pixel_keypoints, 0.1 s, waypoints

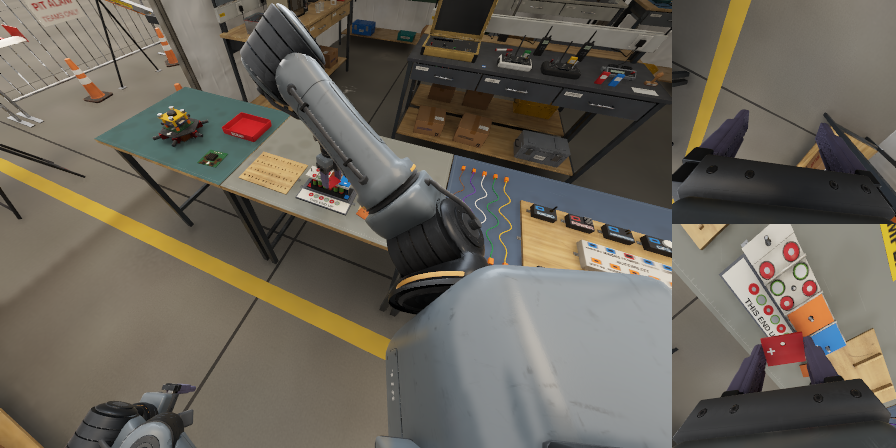R -16 -165 836, 0 57 82, 72 -57 39, 53. L -375 455 531, 0 57 82, -8 82 -57, 94. Base. Head -85 55. Camera 716, 0 -57 -82

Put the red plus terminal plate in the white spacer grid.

R481375532479423529488409529 L306797497 B501501499 E505500
